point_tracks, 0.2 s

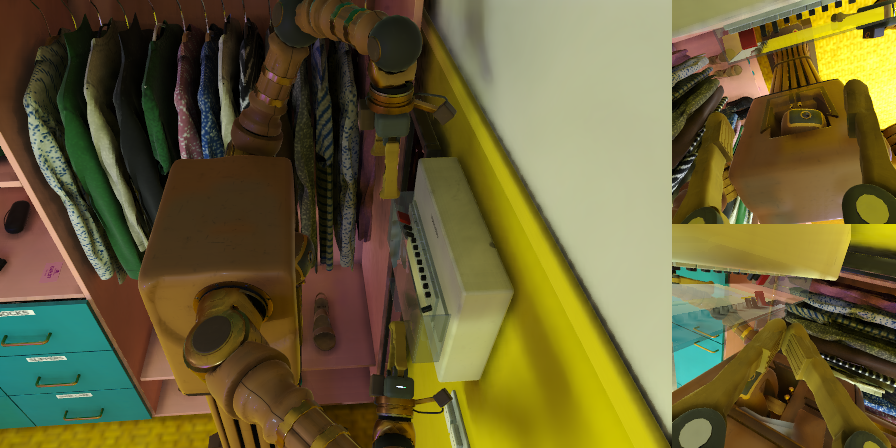R 114 193 893, 9 -92 38, -8 38 92, 0. L 80 -90 798, 0 73 69, 7 68 -73, 100. Camera 2039, 0 -73 -68
0: (394.6, 397.0, 0.847)
1: (398.3, 326.9, 0.883)
2: (396.2, 328.9, 0.902)
10: (389.1, 102.5, 0.715)
11: (389.2, 191.5, 0.754)
12: (378.9, 147.4, 0.841)

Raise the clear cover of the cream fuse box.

0: (402.0, 386.5, 0.867)
1: (408.7, 318.2, 0.887)
2: (406.7, 318.8, 0.906)
10: (389.0, 102.5, 0.715)
11: (389.2, 191.5, 0.754)
12: (378.8, 147.5, 0.841)
